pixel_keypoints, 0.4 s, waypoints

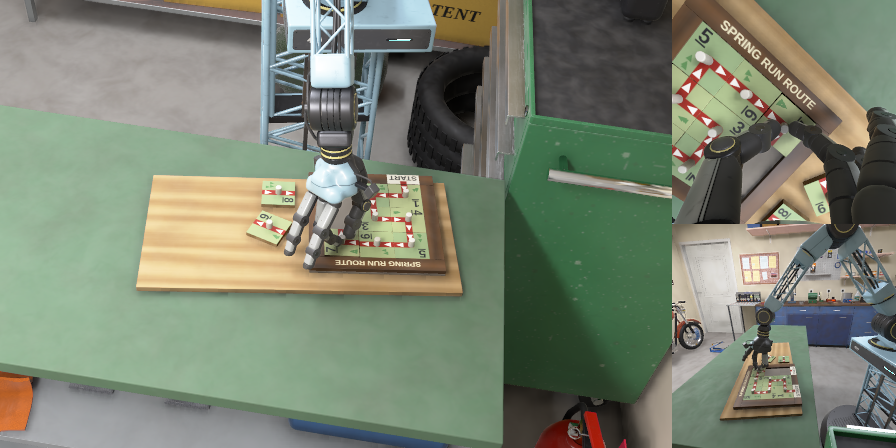R 13 18 1717, 7 82 57, -76 41 -51, 9, tips 0 -16 176, 30 111 167, 0 16 179, -30 110 168. Base. Camera 1320, 7 -68 -73

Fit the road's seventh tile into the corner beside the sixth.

R501440501509512500502518502t500502499i500500500m500495498r500500500 B500500500
